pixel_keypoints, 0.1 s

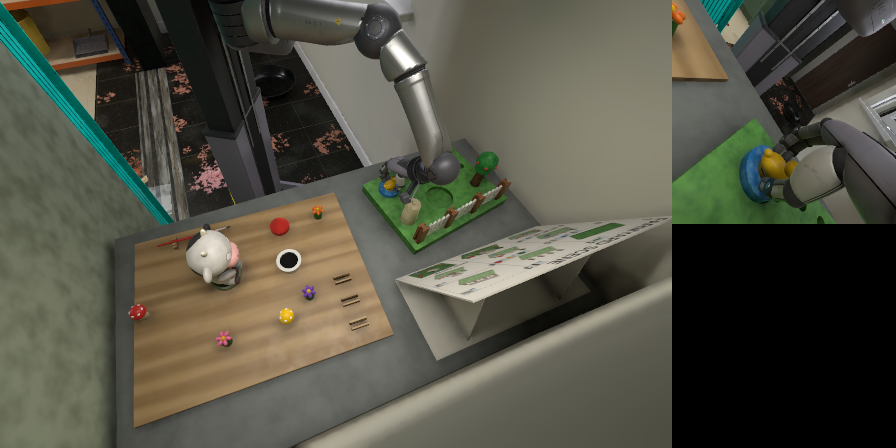R 148 -109 840, -7 43 90, -56 -76 32, 28, tips 12 19 104, 20 60 105, 5 59 105, -8 36 47. Base. Camera 702, 1 -54 -84

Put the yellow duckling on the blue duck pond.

R565397500560450498547427502t500494500i500505500m500506500r500498506 B500500500
